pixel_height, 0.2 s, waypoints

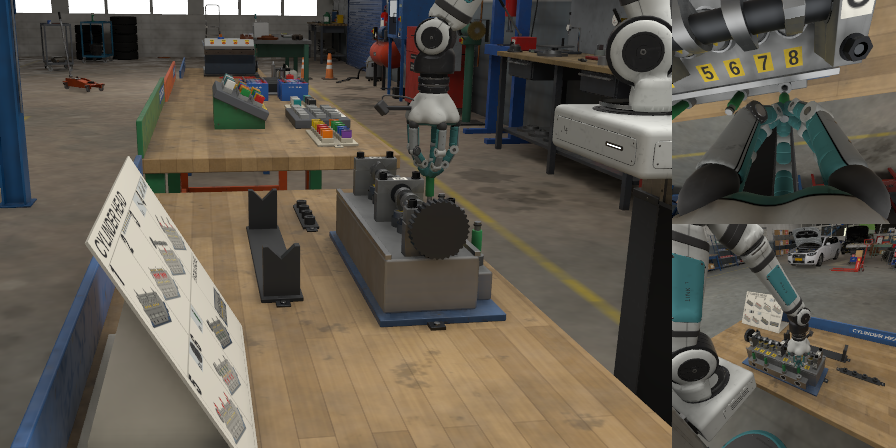R 188 303 1535, 0 100 0, 81 0 59, 5, tips 0 -9 147, 10 -3 148, 6 9 147, -7 9 146, -10 -3 148. Base. Camera 466, 0 26 96, 100 -1 0

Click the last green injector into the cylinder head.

R428174149500500500501t498519487i485504491m486478482r512485488l519502489 B500500500
